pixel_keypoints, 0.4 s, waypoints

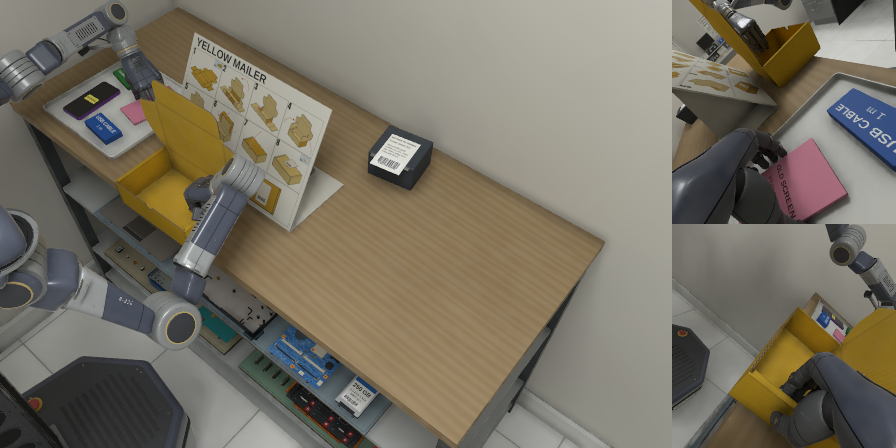R -288 -10 1412, -4 61 79, -82 -47 32, 4, tips 15 34 124, 20 53 125, 4 52 125, -12 52 121, -28 88 110. L -504 -315 1702, 1 64 77, -63 -59 50, 82, tips 15 5 124, 21 -91 125, 4 -94 125, -13 -90 121, -27 -83 111. Base. Camera 2011, 0 -63 -78

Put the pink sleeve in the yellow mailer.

R363439500373495501367489499t499521492i500487494m500496498r501497499l500501500 L300268501304312498318335504t500496501i500501500m500507501r500502501l499495498 B500500500
